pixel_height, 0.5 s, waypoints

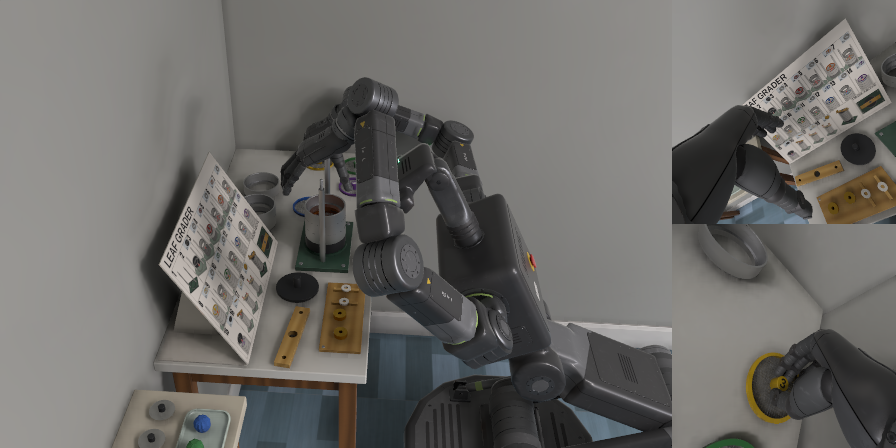R -55 1114 1867, 1 99 12, -100 0 8, 15, tips 15 31 124, 21 60 125, 4 60 125, -12 57 121, -28 59 110. L -37 782 1209, 0 100 0, 100 0 -8, 96, tips 15 12 123, 21 -106 124, 4 -106 125, -13 -107 122, -28 -104 102. Base. Camera 1132, 0 59 81, 100 0 0

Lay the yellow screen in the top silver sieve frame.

R316147072500498500485t501512497i499492498m500494498r500498500l500497500 L317184350 B500500500
